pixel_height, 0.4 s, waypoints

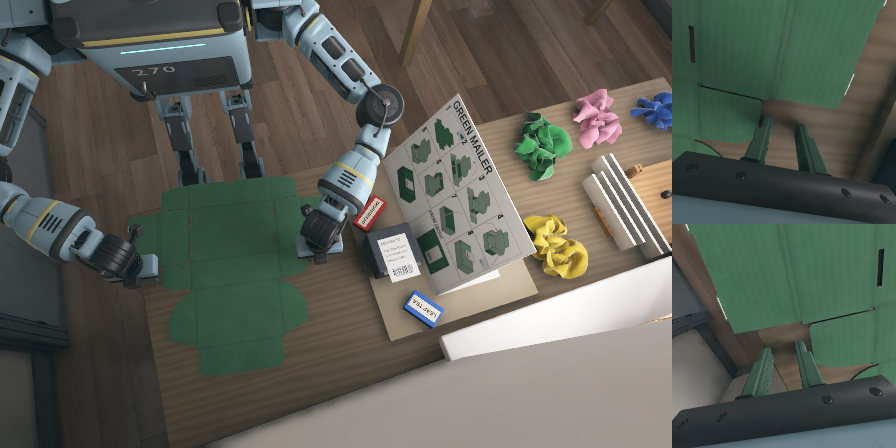R -414 1083 256, -1 100 0, 99 1 15, 30. L 22 1082 324, 0 100 -1, 99 1 16, 30. Base. Camera 1095, 6 93 36, 100 -7 0

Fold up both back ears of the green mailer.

R152277010500500499501 L314256009500500499500 B500500500
